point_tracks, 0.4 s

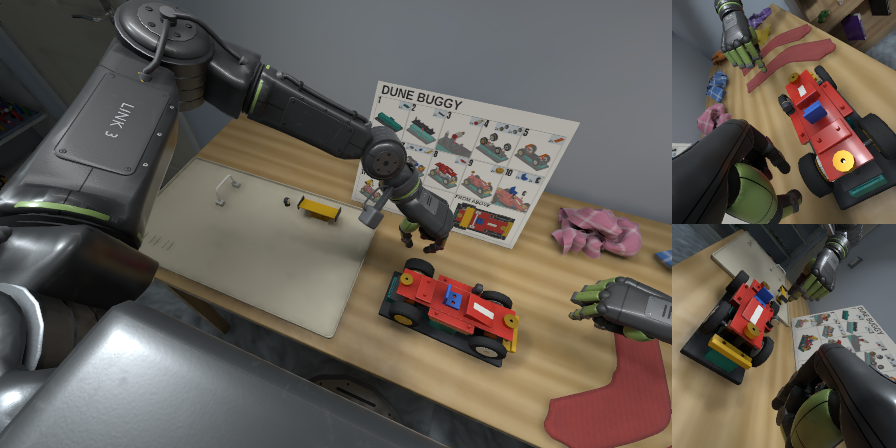R 429 162 516, -11 31 94, -81 -58 10, 0, tips 21 44 80, 17 48 125, 6 43 75, -10 40 66, -22 39 60. L 163 43 574, 2 55 84, -93 -30 22, 10, tips 15 -29 124, 15 -65 125, 7 -43 74, -10 -40 66, -22 -39 60. Base. Head 22 55. Camera 624, 0 -58 -82
0: (654.3, 313.2, 0.403)
1: (581.9, 317.8, 0.515)
2: (571.9, 310.9, 0.517)
3: (0.021, 0.044, 0.080)
4: (0.017, 0.048, 0.125)
5: (0.006, 0.043, 0.075)
6: (-0.010, 0.040, 0.066)
7: (-0.022, 0.039, 0.060)
10: (433.9, 208.7, 0.474)
11: (410.3, 242.2, 0.578)
12: (425.1, 247.0, 0.571)
13: (0.015, -0.029, 0.124)
14: (0.015, -0.065, 0.125)
15: (0.007, -0.043, 0.074)
16: (-0.010, -0.040, 0.066)
17: (-0.022, -0.039, 0.060)
base: (0.000, 0.000, 0.000)
head: (0.388, 0.955)

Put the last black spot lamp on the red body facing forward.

0: (654.0, 313.2, 0.403)
1: (581.8, 317.9, 0.515)
2: (571.8, 311.0, 0.517)
5: (0.006, 0.044, 0.075)
10: (379.8, 189.2, 0.514)
11: (367.2, 221.9, 0.620)
12: (380.8, 226.1, 0.614)
14: (0.015, -0.064, 0.125)
16: (-0.010, -0.040, 0.065)
17: (-0.021, -0.039, 0.060)
